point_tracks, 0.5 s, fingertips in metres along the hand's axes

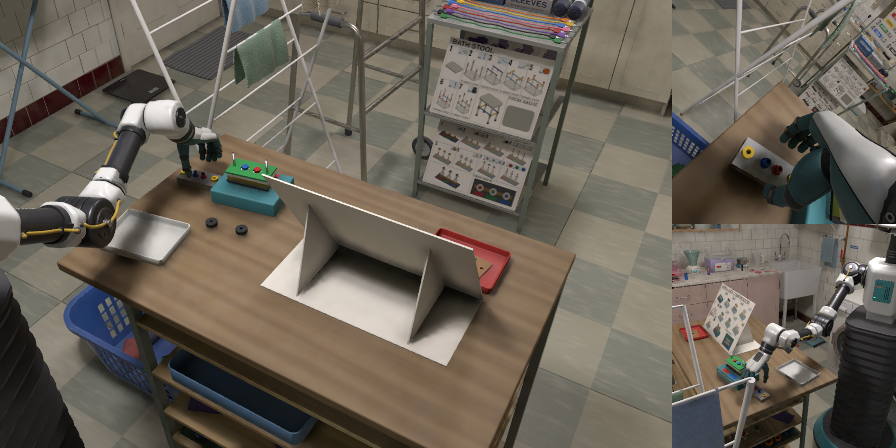R -344 -148 1616, 0 76 65, 35 -61 71, 59, tips 15 10 124, 21 84 125, 4 84 125, -13 85 121, -27 87 109. Base. Camera 993, -1 -76 -65
0: (189.1, 121.3, 1.539)
1: (187.8, 172.0, 1.588)
2: (204.0, 154.7, 1.645)
3 thumb: (0.015, 0.010, 0.124)
4 index: (0.021, 0.084, 0.125)
5 middle: (0.004, 0.084, 0.125)
6 ring: (-0.013, 0.085, 0.121)
7 little: (-0.027, 0.087, 0.109)
base: (0.000, 0.000, 0.000)

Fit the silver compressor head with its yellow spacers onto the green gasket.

0: (191.9, 135.6, 1.565)
1: (190.6, 185.0, 1.615)
2: (206.8, 167.6, 1.671)
5 middle: (0.004, 0.083, 0.125)
7 little: (-0.027, 0.088, 0.109)
